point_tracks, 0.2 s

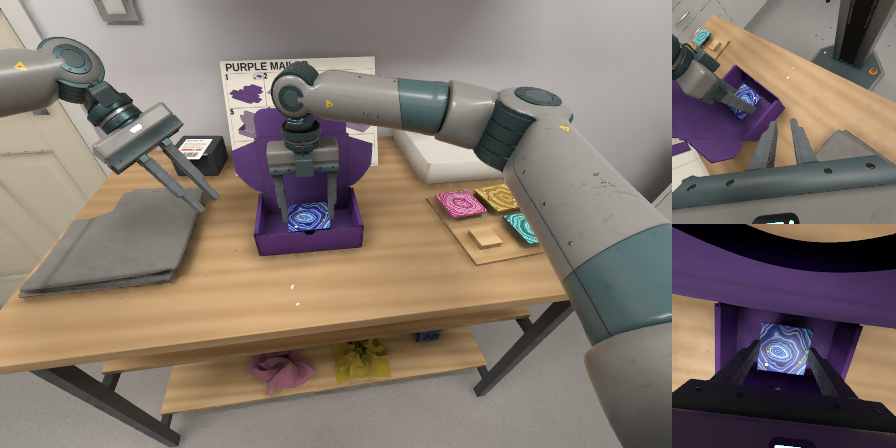R -61 -22 633, 0 74 67, 99 -9 9, 89. L -246 -44 538, 56 70 44, -53 71 -46, 25. Base. Camera 461, 0 -74 -68
0: (303.3, 165.3, 0.553)
1: (282.6, 215.0, 0.628)
2: (331.9, 210.9, 0.638)
10: (149.9, 147.3, 0.485)
11: (195.1, 207.6, 0.528)
12: (212.6, 191.6, 0.549)
base: (0.000, 0.000, 0.000)

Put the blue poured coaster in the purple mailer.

0: (305.0, 179.2, 0.574)
1: (286.6, 225.0, 0.651)
2: (330.0, 221.7, 0.660)
10: (150.0, 147.3, 0.485)
11: (195.1, 207.6, 0.528)
12: (212.7, 191.6, 0.548)
